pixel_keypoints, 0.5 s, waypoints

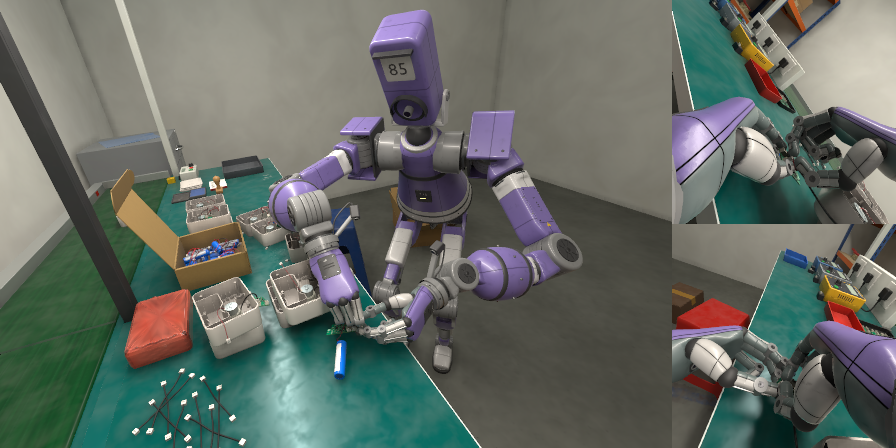R 42 176 595, 33 84 42, 13 40 -91, 0, tips 17 40 106, 19 55 108, 7 44 68, -10 41 61. L 51 175 598, -98 14 12, 4 -49 87, 7, tips 16 -43 124, 15 -76 126, 5 -53 123, -10 -40 66. Camera 479, -9 -89 -45

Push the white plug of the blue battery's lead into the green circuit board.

R491578490521637500523649501t501503499i500497499m500500500 L592628502526634496527645506t500494498i500505499m500501500r500500499
